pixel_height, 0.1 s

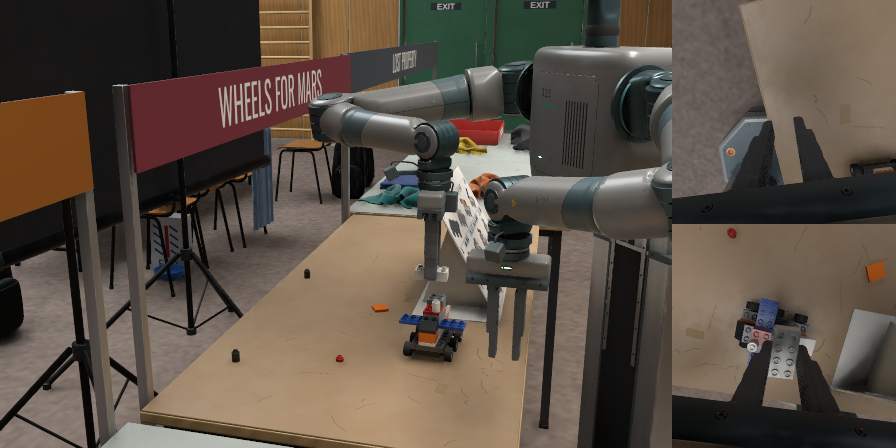R 186 465 1390, 0 100 0, 25 0 97, 30. L 275 521 1134, 0 100 0, -94 0 34, 26. Base. Camera 623, 0 26 97, 100 1 0

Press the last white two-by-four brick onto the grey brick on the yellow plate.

R437278143499512500490 L503349102 B500500500
